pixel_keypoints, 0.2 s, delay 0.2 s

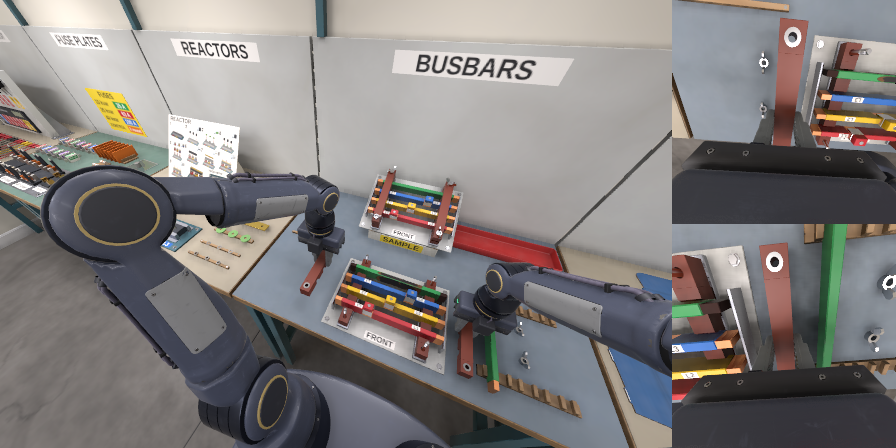R 333 268 573, 0 73 69, 92 27 -29, 26. L -37 99 629, 0 72 69, 92 27 -28, 26. Base. Camera 617, 0 -72 -69

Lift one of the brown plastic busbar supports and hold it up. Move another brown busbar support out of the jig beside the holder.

R648626517623655508631660521 L484506499489553505483549493 B500500500
